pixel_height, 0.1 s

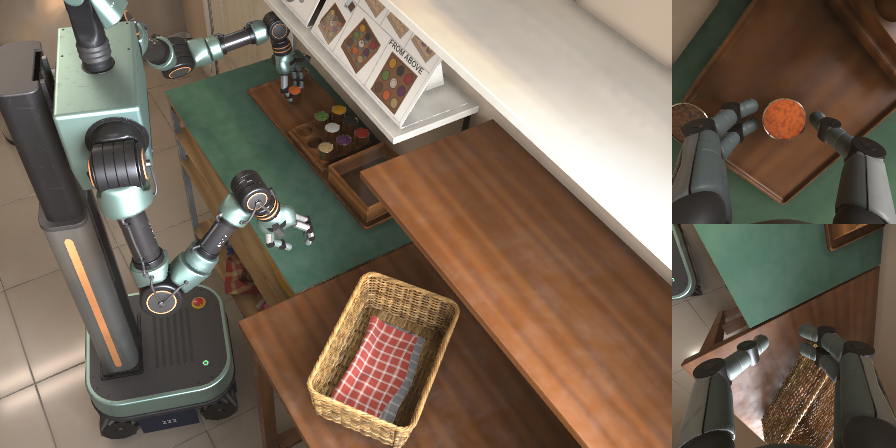R -58 1311 1074, 40 90 16, 88 -43 20, 33, tips 0 -26 145, 12 25 147, -12 25 146. L -95 1439 1799, 21 97 -7, -31 0 -95, 56, tips 0 37 145, 12 -36 147, -12 -36 146. Base. Camera 1484, 2 76 65, 100 -3 0

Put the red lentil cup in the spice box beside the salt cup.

R296240173500500500501t500500500i500500500m500500500 L293090044500500500499t500498500i500502500m500502500 B500500500
